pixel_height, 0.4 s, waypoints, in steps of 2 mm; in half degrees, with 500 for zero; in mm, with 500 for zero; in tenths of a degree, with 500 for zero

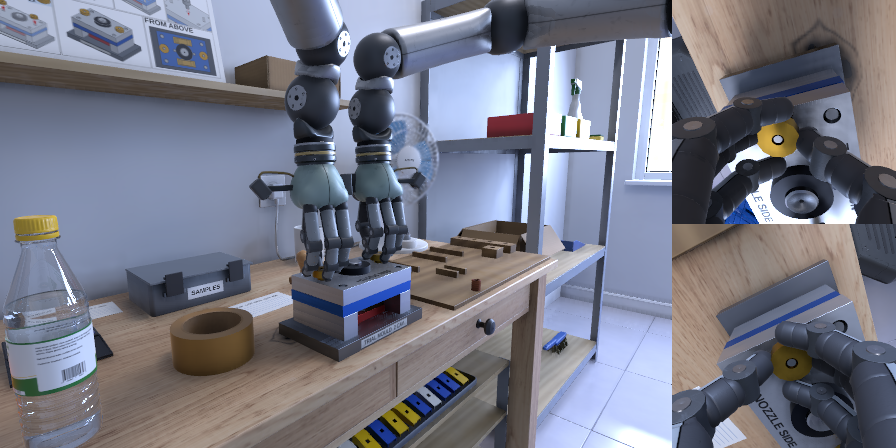R 67 146 640, 3 100 -5, 41 -6 -91, 22, tips 0 -15 143, 23 4 142, 0 24 147, -23 5 142. L -25 146 547, 3 100 -5, -40 6 91, 22, tips 0 16 144, 23 -4 142, 0 -23 147, -23 -4 143. Base. Camera 1017, 0 15 99, 100 2 0

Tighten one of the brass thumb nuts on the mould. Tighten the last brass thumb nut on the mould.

R378250435501604500485t500512495i500502501m500480494r500502501 L324265436501605501485t500487495i500497501m500518495r500497501 B500500500
